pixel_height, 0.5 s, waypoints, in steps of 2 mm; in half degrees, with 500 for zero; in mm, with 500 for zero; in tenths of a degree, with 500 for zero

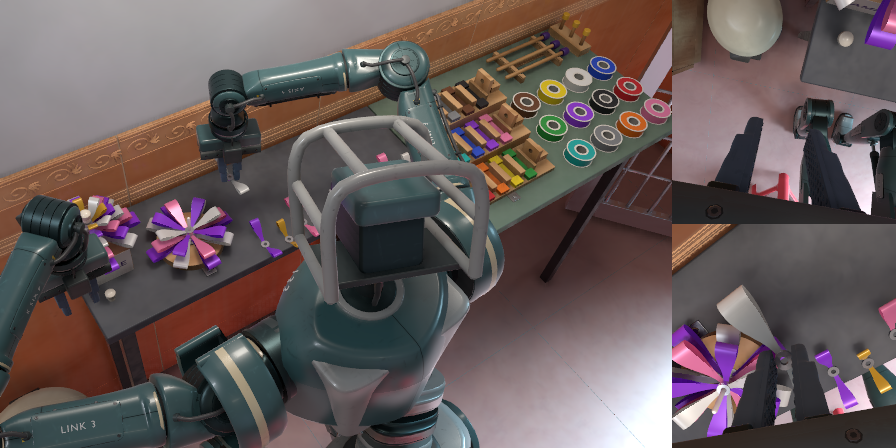R -94 1043 902, 1 100 0, 96 -1 28, 14. L -299 994 575, 0 100 1, 82 0 57, 35. Base. Camera 1943, 9 79 60, 99 -11 0

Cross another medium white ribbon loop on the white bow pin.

R186205449500500500498 L079299474500500500500 B500500500
